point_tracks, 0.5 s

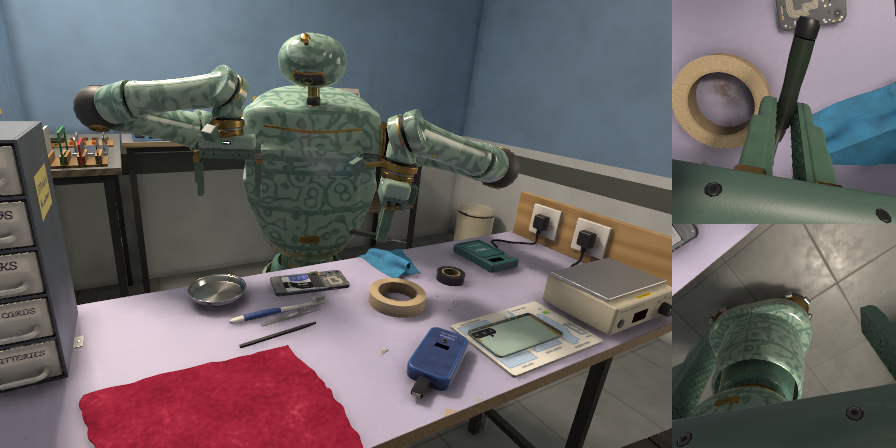R -232 -74 884, -6 94 34, -99 -2 -11, 110. L 94 21 835, -21 92 33, 4 -33 94, 13. Base. Camera 419, 5 -94 -34
0: (226.8, 133.4, 0.843)
1: (258.9, 190.1, 0.890)
2: (197.9, 188.3, 0.877)
10: (395.4, 177.3, 0.795)
11: (380.0, 230.5, 0.850)
12: (381.1, 236.1, 0.819)
base: (0.000, 0.000, 0.000)

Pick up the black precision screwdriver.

0: (252.8, 124.2, 0.813)
1: (277.6, 180.2, 0.849)
2: (253.8, 183.8, 0.854)
10: (395.7, 190.1, 0.801)
11: (359.2, 232.4, 0.853)
12: (358.6, 237.5, 0.824)
